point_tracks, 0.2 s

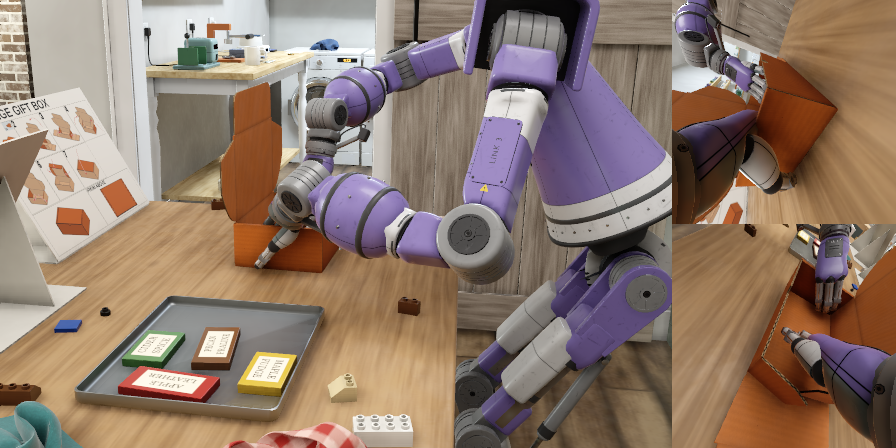R -28 -3 1586, 8 85 52, -37 51 -77, 30, tips 56 104 74, 27 143 97, 5 155 100, -18 145 97. L -127 59 1367, -57 73 38, -18 35 -92, 28, tips 15 -25 124, 21 -68 125, 3 -69 126, -13 -68 122. Base. Camera 1248, 1 -96 -29
0: (315.8, 170.1, 1.523)
1: (326.1, 215.5, 1.605)
2: (316.7, 227.8, 1.566)
3: (0.056, 0.104, 0.074)
4: (0.027, 0.143, 0.097)
5: (0.005, 0.155, 0.100)
6: (-0.018, 0.145, 0.097)
10: (300.7, 206.7, 1.321)
11: (260.0, 261.5, 1.344)
12: (267.1, 251.0, 1.389)
13: (0.015, -0.025, 0.124)
14: (0.021, -0.068, 0.125)
15: (0.003, -0.069, 0.126)
16: (-0.013, -0.068, 0.122)
base: (0.000, 0.000, 0.000)

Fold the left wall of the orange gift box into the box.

0: (314.7, 176.2, 1.528)
1: (326.2, 220.1, 1.609)
2: (319.8, 229.7, 1.584)
5: (0.003, 0.126, 0.123)
10: (300.9, 211.6, 1.316)
11: (258.1, 264.2, 1.344)
12: (266.0, 253.2, 1.388)
13: (0.014, -0.025, 0.124)
15: (0.003, -0.069, 0.125)
16: (-0.013, -0.069, 0.122)
